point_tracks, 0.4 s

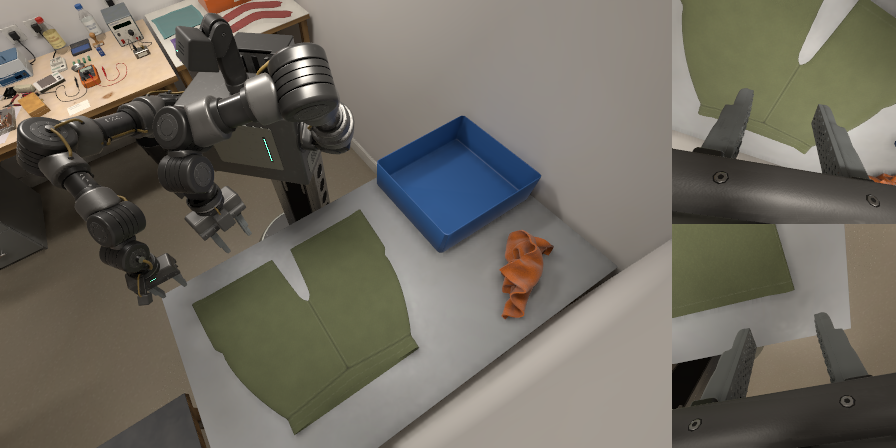R -450 175 927, 9 52 85, -85 48 -20, 50. L -233 34 783, 21 61 77, 69 -64 32, 51. Camera 996, -9 -53 -85
0: (146.6, 268.9, 0.826)
1: (183.4, 280.1, 0.934)
2: (159.0, 293.4, 0.920)
10: (209.3, 204.1, 0.691)
11: (246.7, 227.8, 0.794)
12: (222.7, 247.9, 0.772)

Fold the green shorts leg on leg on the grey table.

0: (148.7, 270.1, 0.833)
1: (184.9, 281.1, 0.942)
2: (160.8, 294.2, 0.928)
10: (216.7, 228.8, 0.687)
11: (248.9, 244.3, 0.800)
12: (232.1, 269.2, 0.769)
